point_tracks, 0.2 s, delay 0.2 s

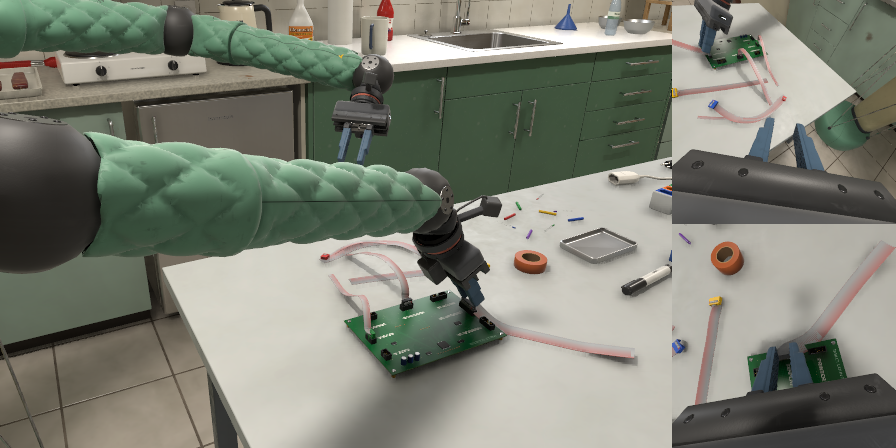R 209 107 922, 46 67 59, 46 39 -80, 17. L 30 -131 1170, -23 88 -41, -96 -13 25, 28. Camera 536, 1 -90 -43
0: (442.3, 241.9, 0.851)
1: (462.1, 286.4, 0.937)
2: (477.2, 297.8, 0.907)
10: (363.3, 108.1, 1.220)
11: (338.6, 155.4, 1.176)
12: (362.1, 158.0, 1.164)

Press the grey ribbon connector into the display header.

0: (443.0, 238.8, 0.850)
1: (461.9, 284.5, 0.935)
2: (477.0, 295.8, 0.905)
10: (363.4, 107.8, 1.219)
11: (338.8, 155.2, 1.175)
12: (362.3, 157.7, 1.163)
